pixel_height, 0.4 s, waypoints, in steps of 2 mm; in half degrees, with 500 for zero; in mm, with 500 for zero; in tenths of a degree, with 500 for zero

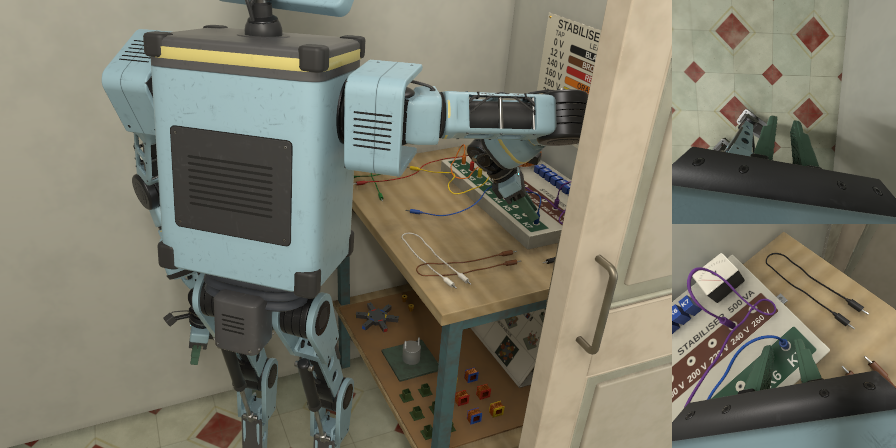R 473 789 1355, 60 79 -12, -20 0 -98, 30. L -409 1208 1303, -25 97 -7, -14 4 99, 20. Base. Camera 1682, -1 52 86, 100 2 0

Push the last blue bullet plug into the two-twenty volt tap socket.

R519190473502501510507 L194356237500500500500 B500500500
